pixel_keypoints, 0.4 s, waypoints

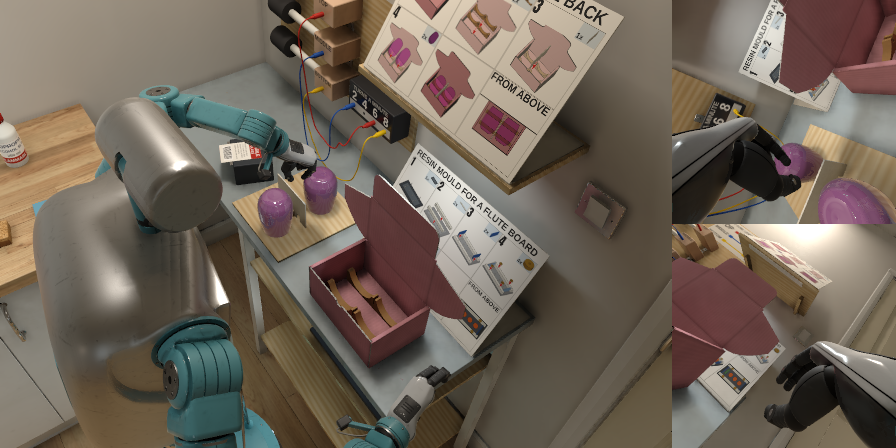R 187 314 1158, 52 2 86, 46 -85 -26, 32, tips 15 23 124, 21 70 125, 4 70 125. L -94 -117 1471, -15 47 87, -95 17 -25, 8, tips 15 -30 125, 16 -63 125, 6 -44 74. Base. Camera 1204, 2 -67 -74

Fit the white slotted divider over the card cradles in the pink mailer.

R569760500587757501602722499t500500500i500500500m500500500 L456362536446409530453406531t501500500i500500500m500500500 B500500500
